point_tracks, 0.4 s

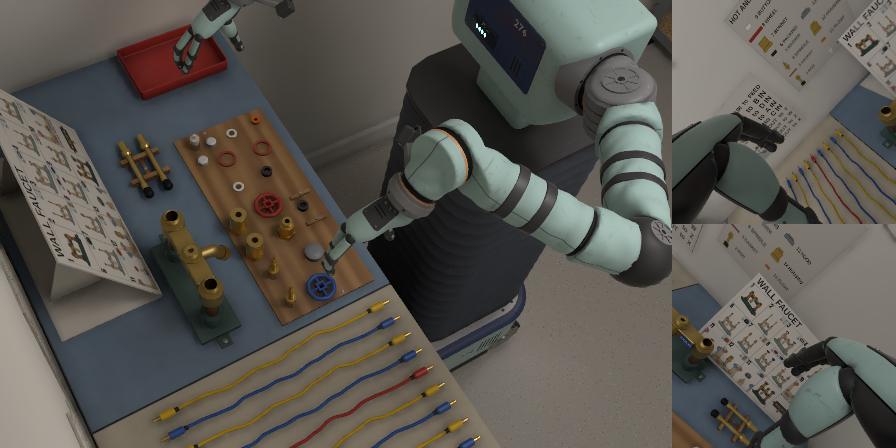R -202 -272 1412, -9 51 86, -86 40 -33, 81, tips 13 -10 103, 18 89 104, 3 90 105. L 32 34 1188, -9 51 86, 86 -40 33, 81, tips 13 10 103, 18 -89 104, 3 -90 105. Base. Camera 1458, 9 -51 -86
0: (208.4, 2.0, 1.309)
1: (238.4, 45.2, 1.428)
2: (182.6, 66.0, 1.395)
3: (0.013, -0.010, 0.103)
4: (0.018, 0.089, 0.104)
5: (0.003, 0.090, 0.105)
10: (369.5, 201.8, 1.085)
11: (389.3, 233.4, 1.204)
12: (326.8, 263.2, 1.171)
13: (0.013, 0.010, 0.103)
14: (0.018, -0.089, 0.104)
15: (0.003, -0.090, 0.105)
base: (0.000, 0.000, 0.000)

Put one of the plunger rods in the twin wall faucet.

0: (217.2, 13.4, 1.344)
1: (244.0, 52.6, 1.466)
2: (193.5, 78.0, 1.428)
10: (368.8, 202.7, 1.085)
11: (388.7, 234.2, 1.204)
12: (326.2, 264.0, 1.171)
